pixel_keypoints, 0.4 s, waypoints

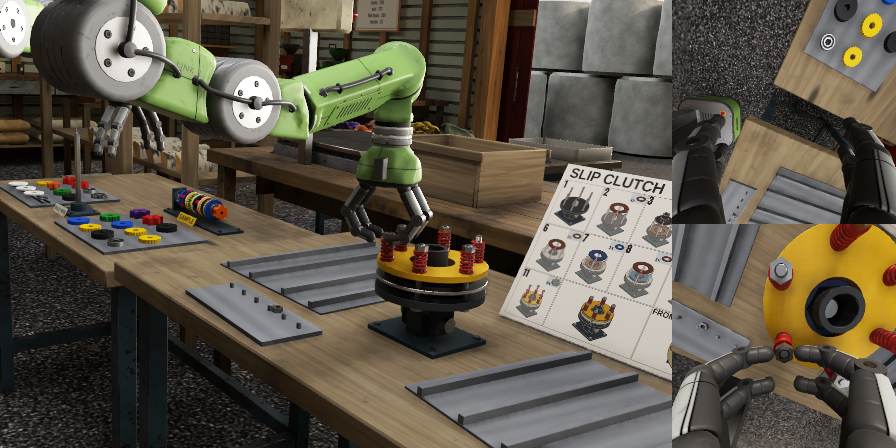R 74 28 1134, -5 98 22, 92 13 -37, 19, tips 18 -17 131, 18 18 131, -18 18 131, -18 -18 130. L -439 -164 1588, -5 97 22, 46 -18 87, 126, tips 19 74 147, 18 -74 147, -18 -74 146, -18 74 147. Base. Camera 1250, 6 -97 -22

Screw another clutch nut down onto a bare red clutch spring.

R548409504538523504547527504t500514492i500479488m500479488r500520489 L295300500t500499501i500501500m500500500r500501499 B500500500
